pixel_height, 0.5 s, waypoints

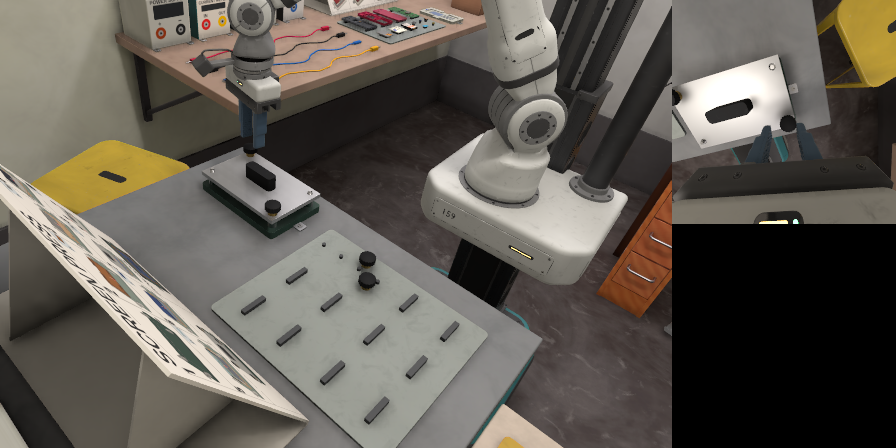R -106 459 793, 0 100 0, -61 0 79, 35. Camera 544, 7 63 77, 99 -11 0

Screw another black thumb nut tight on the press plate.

R272146095500418500503
